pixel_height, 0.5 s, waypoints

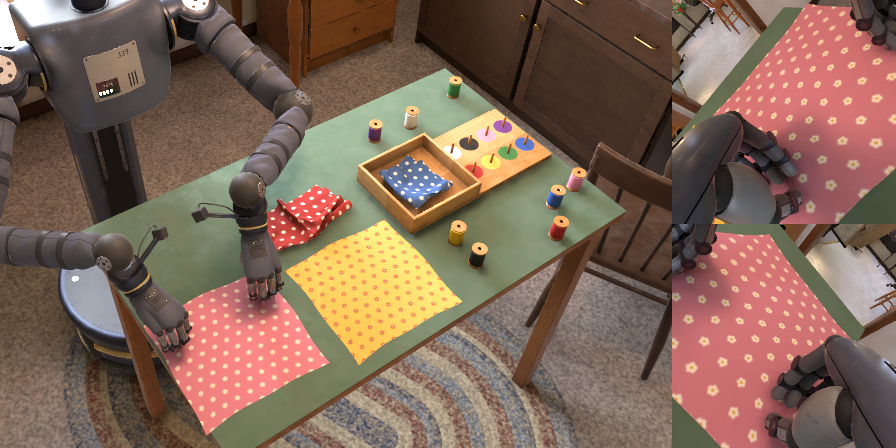R -268 1296 828, 0 100 0, 83 -1 -56, 12, tips 15 34 124, 21 60 126, 4 61 125, -13 61 121, -28 63 110. L -115 1296 940, 0 100 -1, -28 1 96, 11, tips 15 -34 124, 21 -60 125, 4 -60 125, -13 -61 121, -28 -63 109. Base. Camera 1310, 3 75 66, 100 -4 0

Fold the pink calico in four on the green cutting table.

R161326012500500500501t500499500i500500500m500500501r500500500l500500500 L241284010501500500495t501495499i500503499m500501500r500506500l500506500 B500500500
